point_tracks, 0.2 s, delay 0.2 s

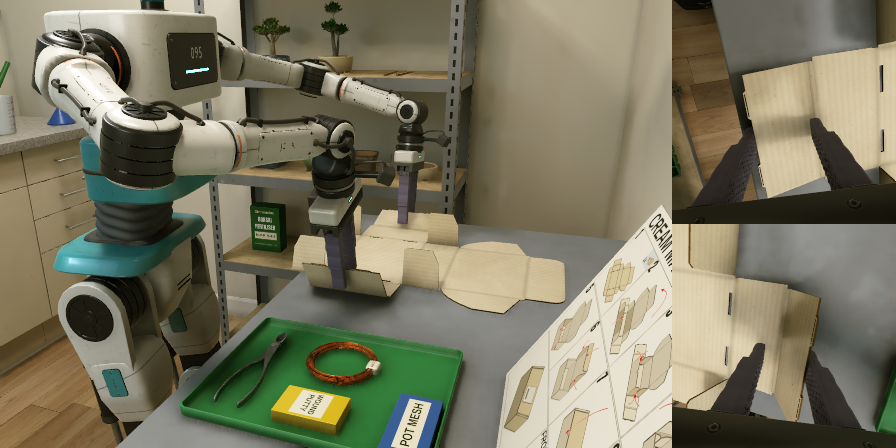R 15 84 994, 9 84 54, -34 53 -78, 45. L 176 -18 1412, -4 98 18, -35 15 -92, 61. Base. Camera 454, -1 -95 -32
0: (337.2, 213.0, 0.929)
1: (349.3, 259.9, 1.019)
2: (337.4, 281.9, 0.969)
10: (408.2, 168.1, 1.391)
11: (401.3, 218.2, 1.375)
12: (408.9, 213.7, 1.450)
base: (0.000, 0.000, 0.000)

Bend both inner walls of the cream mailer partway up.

0: (340.5, 225.7, 0.952)
1: (348.5, 277.6, 1.025)
2: (342.4, 288.5, 0.998)
10: (408.1, 168.4, 1.390)
11: (401.1, 218.5, 1.373)
12: (408.7, 214.2, 1.447)
